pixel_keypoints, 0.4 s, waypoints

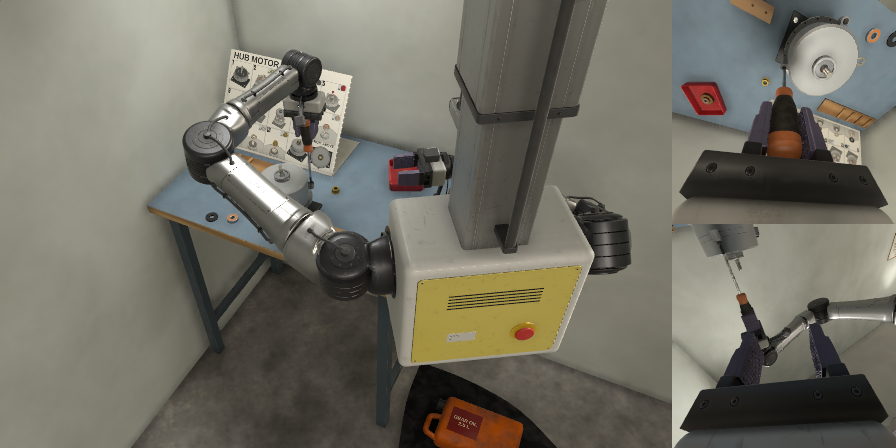R 160 -134 1445, -99 10 -4, 10 69 -72, 56. L -74 -238 1476, 4 72 69, -97 -14 20, 29. Base. Camera 1922, -4 -72 -69

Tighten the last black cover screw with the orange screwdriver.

R610411500560404500566433500 L465297499463363489475353509 B500500500
